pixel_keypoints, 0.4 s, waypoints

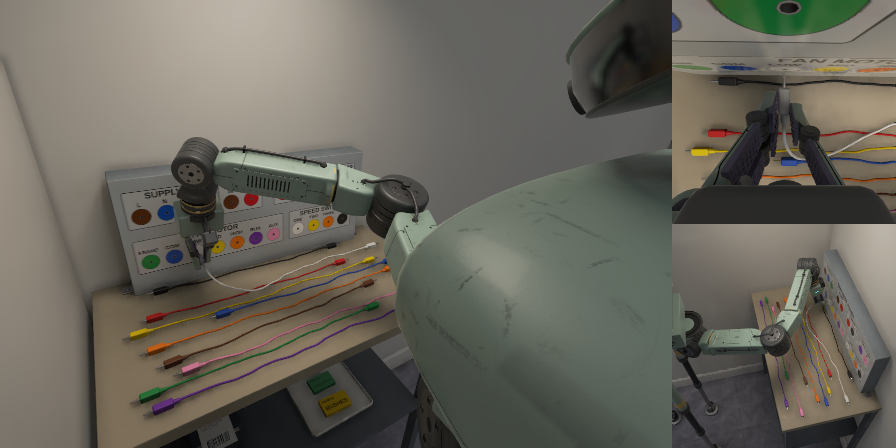R -297 71 766, -22 72 66, 84 -20 51, 12. Base. Camera 529, 7 -89 -46

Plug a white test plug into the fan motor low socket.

R363486503361547507370544499 B500500500
